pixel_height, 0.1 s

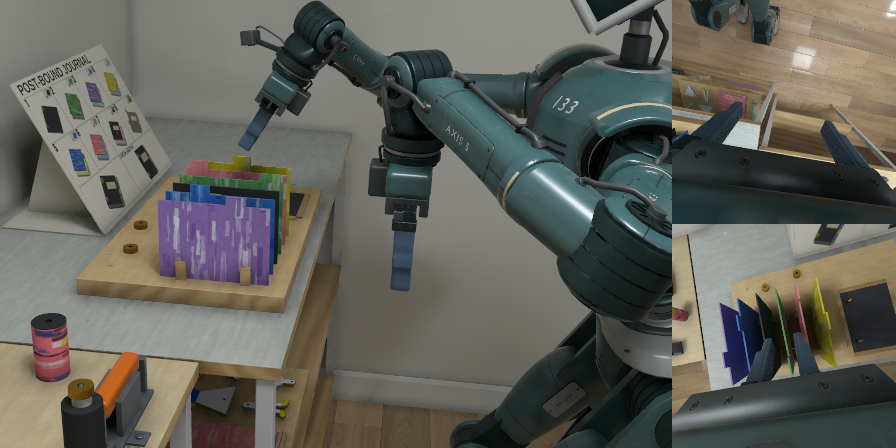R -118 363 1258, -49 87 4, 10 1 100, 28. L 99 385 871, 1 100 2, -12 2 -99, 110. Base. Camera 586, 2 37 93, 100 -5 0

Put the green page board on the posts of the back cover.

R243141215500500500500 L402256201 B500500500
